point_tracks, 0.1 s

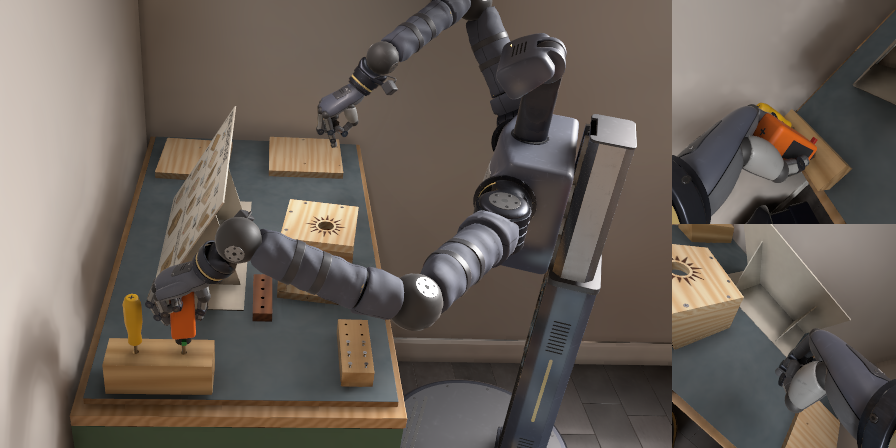R -4 -190 1851, -7 83 55, -95 11 -30, 0, tips 21 44 80, 17 48 124, 6 44 74, -10 40 66, -22 38 60. L -270 161 1380, -9 83 55, 98 17 -10, 36, tips 32 -19 124, 21 -74 126, 5 -67 124, -10 -43 56, -22 -42 51. Base. Camera 1093, 8 -83 -55
0: (337.0, 93.6, 1.785)
1: (337.2, 140.9, 1.854)
2: (329.0, 141.6, 1.848)
3: (0.021, 0.044, 0.080)
4: (0.017, 0.048, 0.124)
5: (0.006, 0.044, 0.074)
6: (-0.010, 0.040, 0.066)
7: (-0.022, 0.038, 0.060)
10: (177.6, 260.3, 1.314)
11: (194.4, 319.0, 1.377)
12: (163.4, 313.1, 1.382)
13: (0.032, -0.019, 0.124)
14: (0.021, -0.074, 0.126)
15: (0.005, -0.067, 0.124)
16: (-0.010, -0.043, 0.056)
17: (-0.022, -0.042, 0.051)
base: (0.000, 0.000, 0.000)

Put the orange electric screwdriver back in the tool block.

0: (337.1, 93.5, 1.785)
1: (337.3, 140.8, 1.854)
2: (329.1, 141.5, 1.848)
4: (0.017, 0.047, 0.125)
7: (-0.023, 0.038, 0.061)
10: (177.9, 260.0, 1.313)
11: (196.2, 318.9, 1.376)
12: (162.4, 312.5, 1.382)
13: (0.032, -0.016, 0.124)
14: (0.021, -0.077, 0.126)
15: (0.005, -0.070, 0.124)
17: (-0.021, -0.041, 0.051)
